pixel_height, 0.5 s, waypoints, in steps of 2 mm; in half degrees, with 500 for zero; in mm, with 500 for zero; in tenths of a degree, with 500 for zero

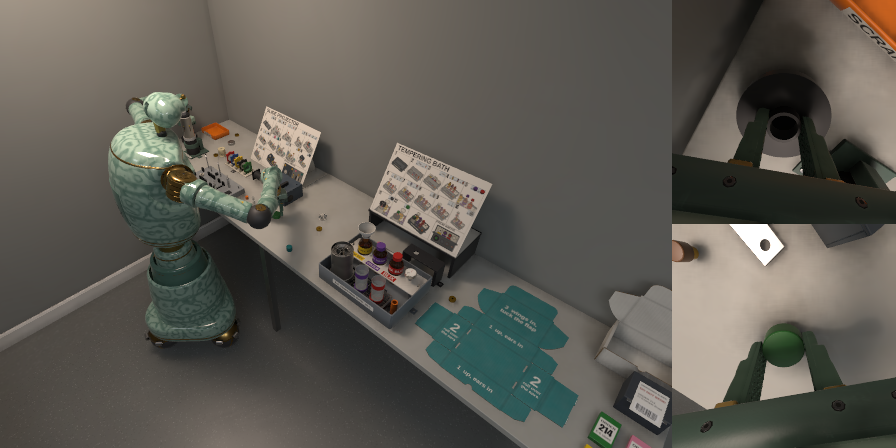R -271 1180 1435, 0 100 0, 95 0 31, 38. L -869 1165 2151, 0 100 0, 93 0 -37, 31. Base. Camera 2008, 0 65 76, 100 0 0

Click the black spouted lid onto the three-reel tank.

R268191474500500500464 L193120472501500500490 B500500500
